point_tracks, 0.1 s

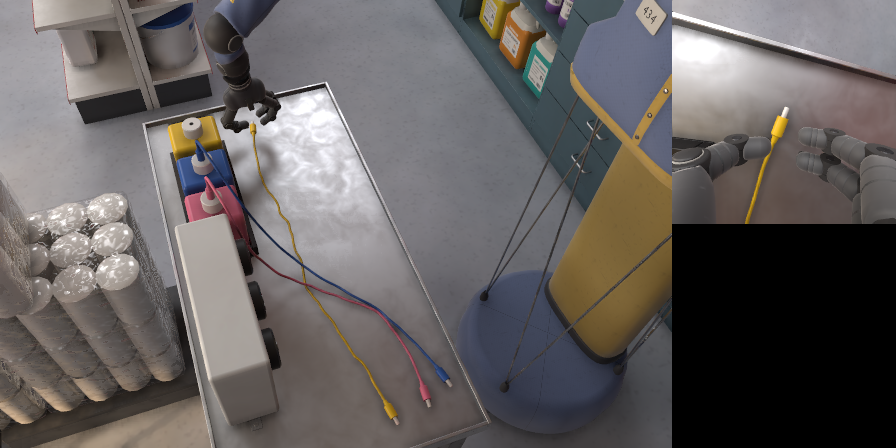R -226 -279 1716, 7 41 91, 89 -44 13, 28, tips 0 -26 158, 15 25 160, -15 25 160. Camera 1275, 0 -58 -81
0: (244.1, 95.8, 1.607)
1: (245.1, 125.5, 1.713)
2: (260.9, 118.2, 1.719)
3: (0.000, -0.026, 0.158)
4: (0.015, 0.025, 0.160)
5: (-0.015, 0.025, 0.160)

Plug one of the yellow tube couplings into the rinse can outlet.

0: (243.6, 96.7, 1.610)
1: (245.1, 125.8, 1.716)
2: (261.0, 119.1, 1.721)
4: (0.015, 0.024, 0.160)
